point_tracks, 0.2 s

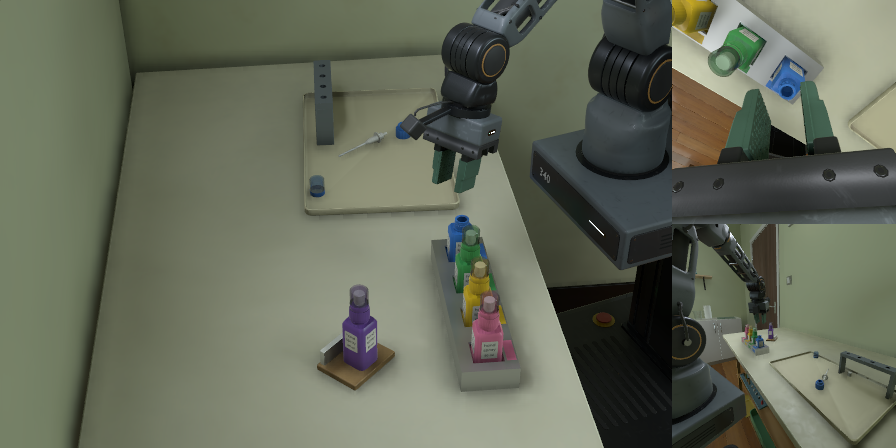R 171 -67 1624, -11 90 43, -75 -36 55, 29. Base. Camera 1082, -3 -81 -58
0: (466.4, 98.5, 1.573)
1: (466.8, 182.4, 1.611)
2: (439.5, 171.2, 1.637)
base: (0.000, 0.000, 0.000)

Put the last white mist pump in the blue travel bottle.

0: (450.8, 83.0, 1.616)
1: (452.2, 164.5, 1.656)
2: (426.5, 153.4, 1.684)
